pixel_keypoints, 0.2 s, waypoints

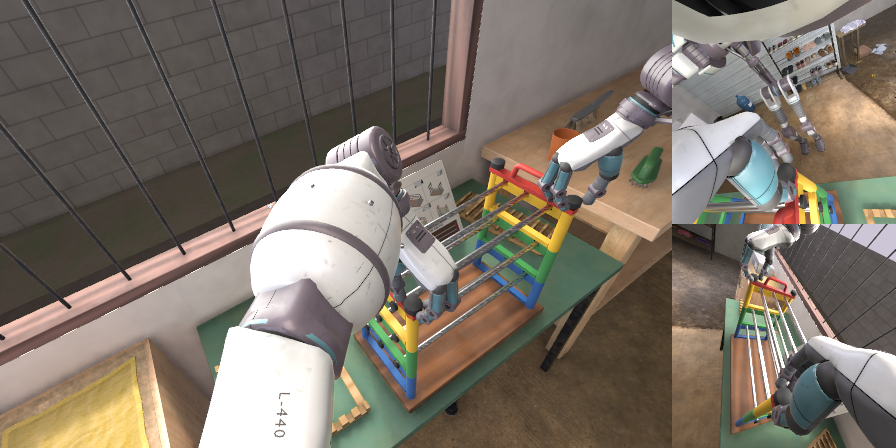R 487 -52 713, 22 73 65, -97 9 23, 27, tips 21 32 153, 34 78 154, 9 80 154. L 132 130 582, 6 69 72, -79 -41 46, 26, tips 22 -32 153, 35 -80 155, 9 -77 154. Base. Camera 918, -13 -73 -67

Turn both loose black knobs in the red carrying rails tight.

R750385496747455508723466492t500497500i500503500m500503500 L585545505560609495593621506t500504500i500495499m500495500 B501499500
